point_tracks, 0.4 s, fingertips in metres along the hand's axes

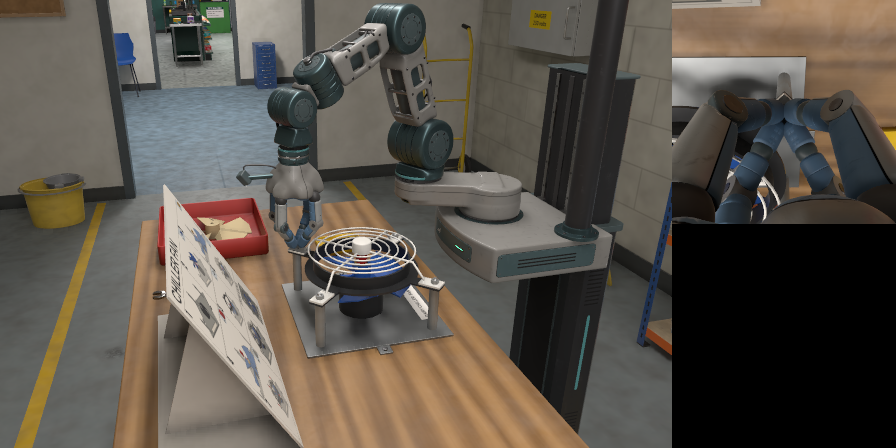R -80 28 1182, 0 92 38, 51 -33 79, 6, tips 0 -12 157, 12 0 157, 0 13 157, -12 0 157. Base. Camera 597, -1 -92 -38
0: (293.4, 179.9, 1.136)
1: (291.5, 239.2, 1.171)
2: (298.8, 234.8, 1.192)
3 thumb: (0.000, -0.012, 0.157)
4 index: (0.012, 0.000, 0.157)
5 middle: (0.000, 0.013, 0.157)
6 ring: (-0.012, 0.000, 0.157)
base: (0.000, 0.000, 0.000)

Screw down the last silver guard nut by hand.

0: (292.8, 176.0, 1.133)
1: (296.4, 235.5, 1.169)
2: (293.2, 231.2, 1.189)
3 thumb: (0.000, -0.012, 0.158)
4 index: (0.011, 0.000, 0.158)
5 middle: (0.000, 0.011, 0.157)
6 ring: (-0.011, 0.000, 0.157)
